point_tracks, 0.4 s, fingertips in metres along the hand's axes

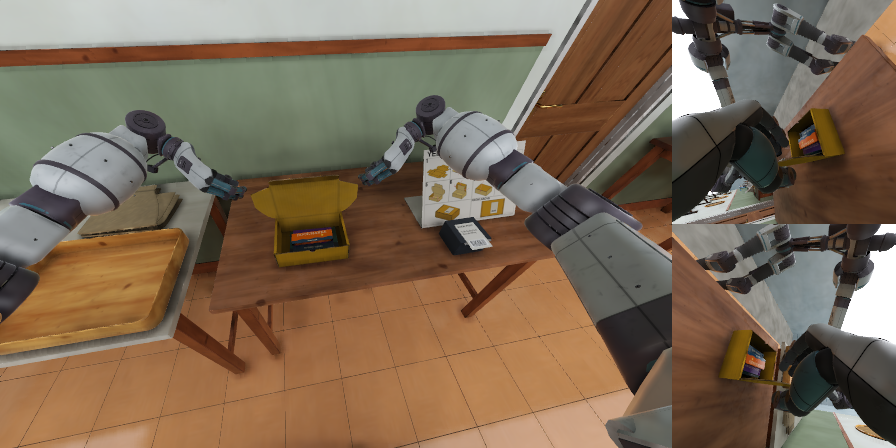R 107 -166 748, -70 31 65, -32 67 -67, 38, tips 22 29 153, 30 88 155, 6 87 154. L -317 -115 707, 60 18 78, -55 -61 57, 38, tips 21 -29 153, 30 -87 154, 6 -87 154. Base. Head -9 47. Camera 1460, 0 -68 -73
0: (398.8, 155.4, 0.671)
1: (369.1, 169.0, 0.768)
2: (365.1, 178.1, 0.729)
3 thumb: (0.022, 0.029, 0.153)
4 index: (0.030, 0.088, 0.155)
5 middle: (0.006, 0.087, 0.154)
10: (193.0, 173.2, 0.614)
11: (232.0, 182.0, 0.724)
12: (237.4, 191.6, 0.691)
13 thumb: (0.021, -0.029, 0.153)
14 index: (0.030, -0.087, 0.154)
15 middle: (0.006, -0.087, 0.154)
base: (0.000, 0.000, 0.000)
head: (-0.150, 0.822)

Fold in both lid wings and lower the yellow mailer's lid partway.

0: (398.2, 155.3, 0.680)
1: (368.6, 169.3, 0.776)
2: (365.6, 179.0, 0.737)
3 thumb: (0.022, 0.028, 0.153)
5 middle: (0.006, 0.088, 0.155)
10: (192.9, 173.2, 0.614)
11: (231.9, 182.1, 0.723)
12: (237.3, 191.7, 0.690)
13 thumb: (0.022, -0.029, 0.153)
